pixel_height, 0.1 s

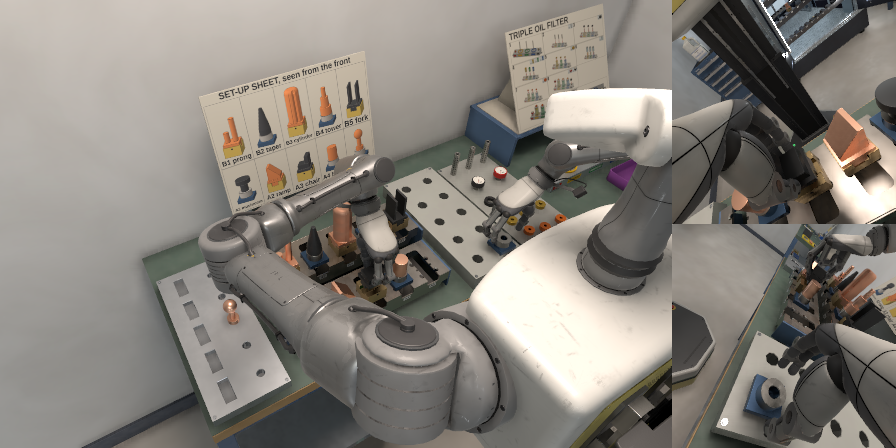R 433 900 855, 0 100 0, -94 0 -34, 67, tips 12 9 134, 26 92 136, 7 92 136, -11 43 71. L 81 860 693, 0 100 1, -50 0 87, 32, tips 14 -26 134, 26 -74 135, 7 -74 136, -12 -47 60. Base. Camera 975, 0 71 70, 100 0 0

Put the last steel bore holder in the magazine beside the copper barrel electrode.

R505231075t500500500i500500500m500500500r500501499 L371271115500500500485t502470490i497516495m499516494r500500500 B500500500
